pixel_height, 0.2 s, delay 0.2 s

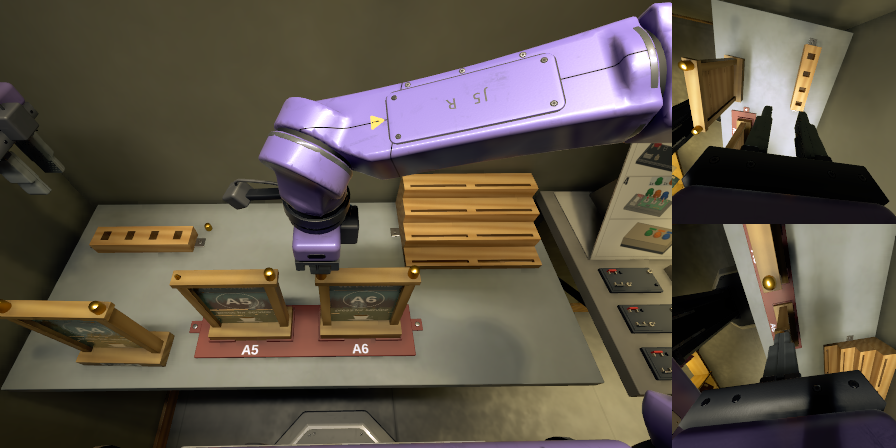R -22 404 220, -1 100 1, -1 -1 100, 0. L -435 355 342, -1 100 1, -1 -1 100, 34. Head -1 54. Camera 657, 0 81 58, 100 0 0

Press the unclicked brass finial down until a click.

R321264251499500499500 L043174302500500500500
